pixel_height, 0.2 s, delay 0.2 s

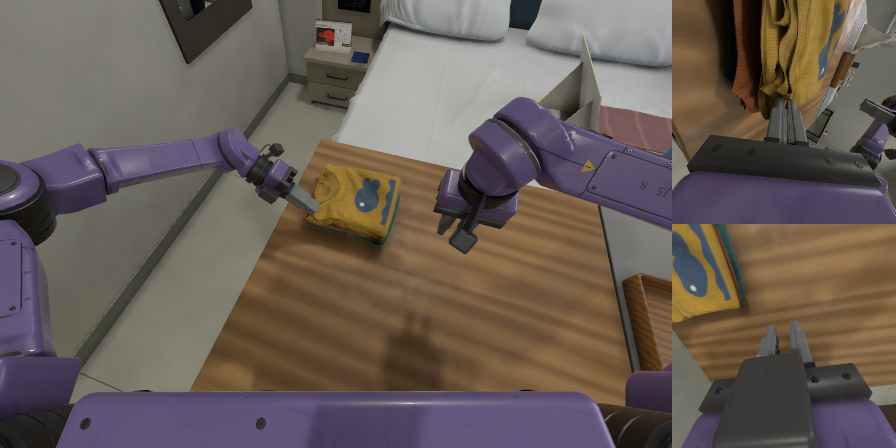R 199 416 261, 4 99 13, 95 0 -32, 20. L -56 531 389, 78 57 -26, 54 -82 -18, 3. Base. Head 0 57. Camera 608, 0 84 54, 100 0 0

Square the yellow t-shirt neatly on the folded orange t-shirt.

L309203082500500500503 B500500500 E500500
